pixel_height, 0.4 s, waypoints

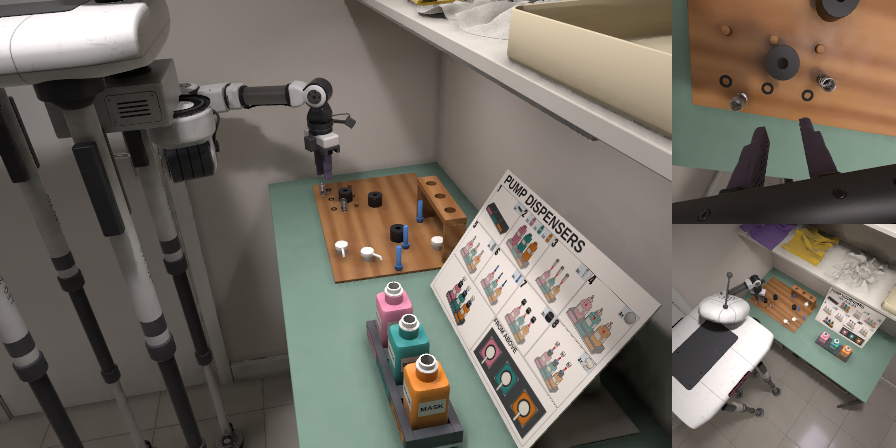R -71 594 1266, 0 100 -1, 52 0 -85, 32. Base. Camera 703, -3 52 86, 100 6 0

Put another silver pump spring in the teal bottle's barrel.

R320172080501500500500 B500500500
